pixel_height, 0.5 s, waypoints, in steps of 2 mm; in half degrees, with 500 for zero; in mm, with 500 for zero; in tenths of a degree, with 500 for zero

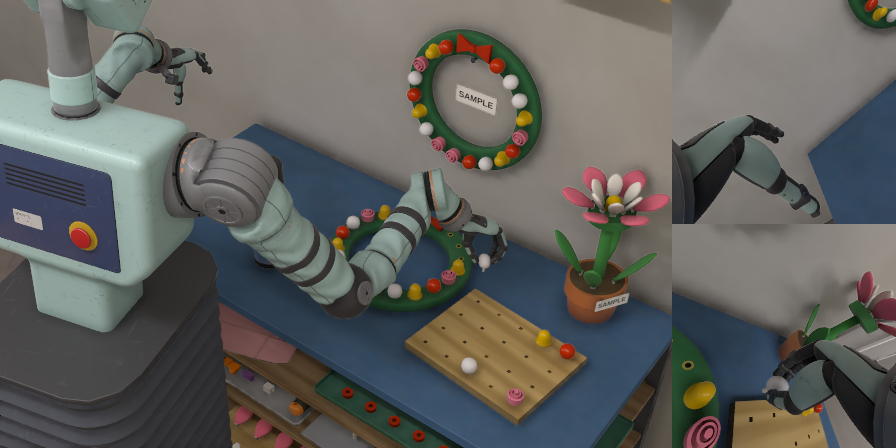R 284 1233 1425, 12 99 -8, 99 -11 10, 16, tips 13 24 104, 20 52 105, 5 53 105. L -293 1051 1757, 14 97 22, -53 26 -81, 81, tips 13 10 103, 18 -89 104, 3 -90 105. Base. Camera 2021, 0 63 78, 100 0 0

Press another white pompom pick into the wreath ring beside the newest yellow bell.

R462237383501486500485t501519493i499490496m499491496 L192084485500499500500 B500500500
